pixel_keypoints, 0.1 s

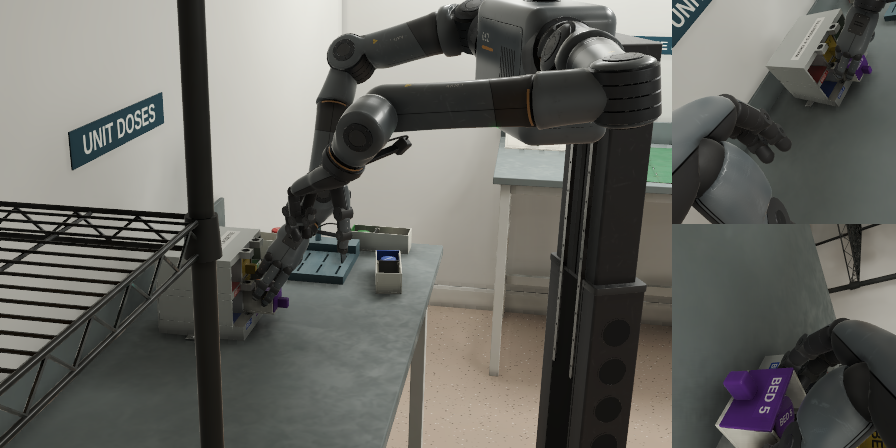R -139 135 1822, -52 77 38, -22 31 -93, 60, tips 16 7 124, 27 84 125, 6 84 125, -13 42 57. L -23 21 1404, -1 95 30, 73 21 -65, 72, tips 17 -2 124, 28 -91 125, 6 -91 124, -13 -40 66. Base. Camera 771, 0 -95 -31

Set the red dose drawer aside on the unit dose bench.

R461530500438584503425610497t500494500i501507500m500507500r500498506 L484408500507530499463509501t500500500i500500500m500500500r500500500 B500500500
